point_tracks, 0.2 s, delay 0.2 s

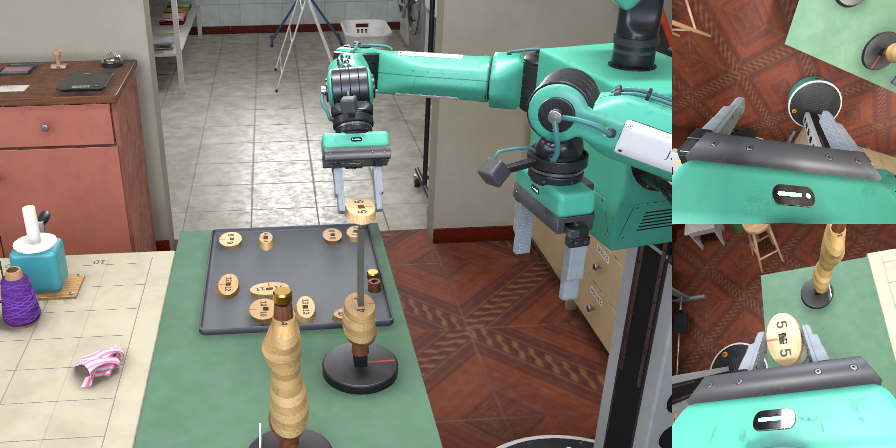R 40 -32 1333, 7 97 -24, -99 5 -10, 51. L 260 52 1003, 1 90 44, -26 -42 87, 110. Base. Camera 1714, -1 -90 -44
0: (353.3, 135.7, 1.362)
1: (380.2, 202.8, 1.337)
2: (337.8, 204.9, 1.330)
10: (554.1, 175.6, 0.950)
11: (519.6, 241.4, 1.059)
12: (570.2, 290.2, 0.946)
base: (0.000, 0.000, 0.000)

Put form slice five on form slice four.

0: (353.2, 149.3, 1.374)
1: (374.7, 216.3, 1.348)
2: (343.1, 217.9, 1.343)
10: (553.9, 175.6, 0.950)
11: (519.4, 241.5, 1.059)
12: (570.1, 290.1, 0.946)
